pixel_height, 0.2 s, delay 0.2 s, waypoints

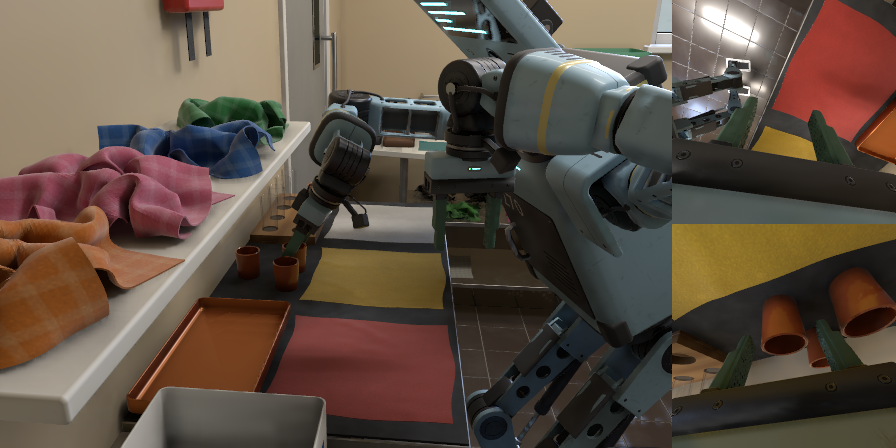R -85 451 1106, -49 86 13, -26 0 -97, 70. L 174 310 788, 0 100 -1, -100 0 -7, 59. Base. Camera 498, 0 34 94, 100 1 0

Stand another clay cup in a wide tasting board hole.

R293248044500500500500 L463238188 B500500500
